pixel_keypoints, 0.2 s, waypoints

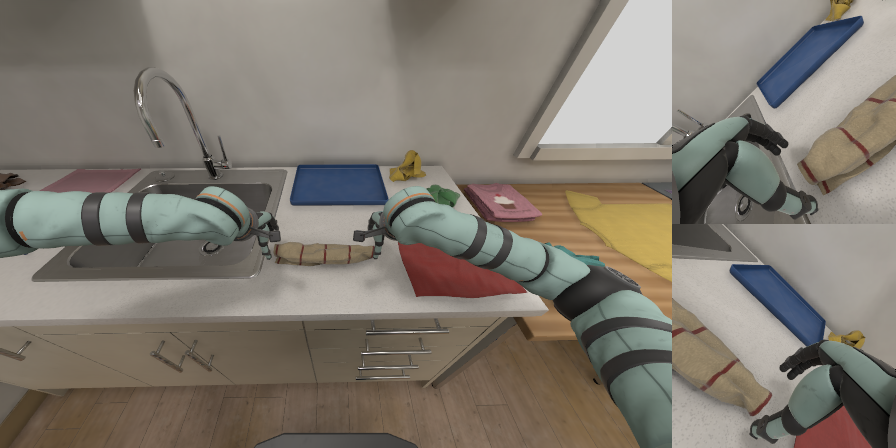R 91 43 536, -8 71 70, 0 -71 71, 62, tips 13 2 105, 18 76 106, 3 76 105. L -154 44 534, 9 71 70, 0 71 -71, 62, tips 13 -2 105, 18 -76 106, 3 -77 105. Base. Head 0 35. Camera 1365, 0 -73 -68

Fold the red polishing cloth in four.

R554460491543543478538502493t500500500i500500500m500500500 L413460492427543479435501495t500500500i500500500m500500500 B500500500
